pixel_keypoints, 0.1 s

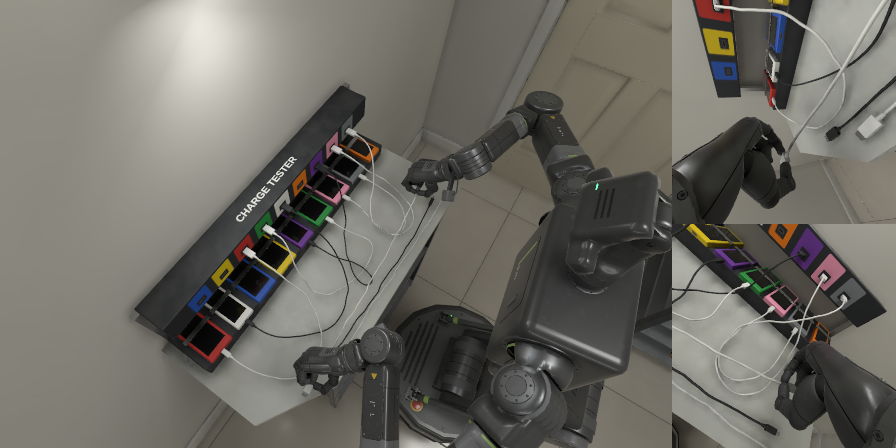R 228 -87 1137, 2 47 88, -89 -40 23, 0, tips 17 38 106, 19 53 109, 7 45 63, -10 43 56, -22 42 51. L -61 364 890, -35 88 33, 87 44 -24, 4, tips 18 -33 106, 18 -60 108, 7 -45 63, -10 -43 56, -22 -42 50. Base. Camera 1049, -1 -48 -88

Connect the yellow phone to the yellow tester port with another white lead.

R585417499581456499574452499t501505498i501494496m500499500r500500500l501500501 L490679500474744501468737499t500495498i501506497m500500500r500501500l500500500
